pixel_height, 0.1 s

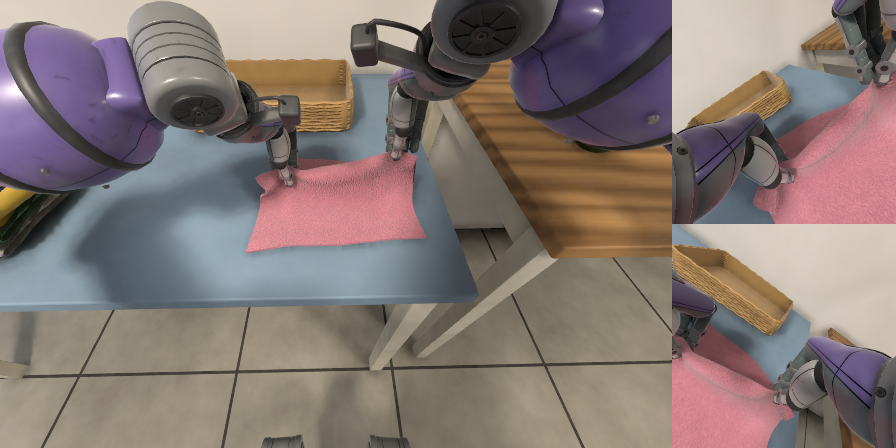R 88 225 321, 0 100 0, 1 0 100, 0, tips 16 36 125, 22 49 125, 2 47 124, -12 47 122. L -74 281 327, 11 99 -2, -14 0 -99, 1, tips 14 -33 125, 17 -49 125, 3 -49 126, -13 -47 121. Base. Head 0 52. Camera 326, 0 79 62, 100 0 0

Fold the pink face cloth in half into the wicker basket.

R395145102t504538481i496478489m503492495r500501500 L288167056500498500499t503474490i502513495m501508496r500500500 B500500500
